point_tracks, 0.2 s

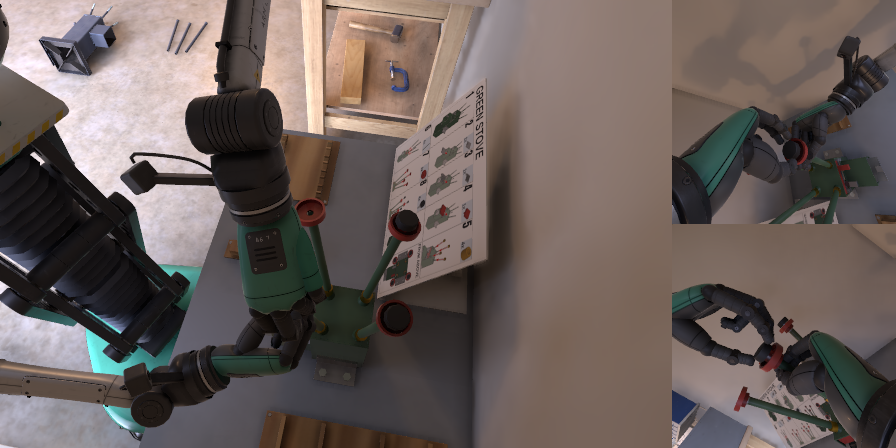R -49 94 562, 47 -84 27, 87 40 -30, 0, tips 17 48 121, 23 53 125, 6 44 122, -10 43 56, -22 42 51. L -59 85 500, 15 38 91, -12 -91 40, 31, tips 15 -24 124, 24 -70 125, 6 -70 126, -10 -41 66, -21 -39 60. Base. Camera 883, 2 -49 -87
0: (249.4, 380.2, 0.529)
1: (291.4, 291.3, 0.565)
2: (304.2, 298.1, 0.559)
3: (0.017, 0.048, 0.121)
4: (0.023, 0.053, 0.125)
5: (0.006, 0.044, 0.122)
6: (-0.010, 0.043, 0.056)
7: (-0.022, 0.042, 0.051)
10: (251.4, 266.3, 0.391)
11: (283.2, 275.2, 0.511)
12: (286.5, 317.6, 0.490)
13: (0.015, -0.024, 0.124)
14: (0.024, -0.070, 0.125)
15: (0.006, -0.070, 0.126)
16: (-0.010, -0.041, 0.066)
17: (-0.021, -0.039, 0.060)
base: (0.000, 0.000, 0.000)

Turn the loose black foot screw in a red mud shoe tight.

0: (246.1, 388.1, 0.526)
1: (289.1, 298.6, 0.562)
2: (301.9, 305.6, 0.556)
3: (0.021, 0.080, 0.100)
4: (0.018, 0.028, 0.111)
5: (0.004, 0.035, 0.117)
6: (-0.010, 0.044, 0.055)
7: (-0.021, 0.041, 0.052)
10: (249.6, 268.2, 0.390)
11: (274.1, 279.4, 0.510)
12: (292.6, 316.6, 0.489)
16: (-0.010, -0.041, 0.065)
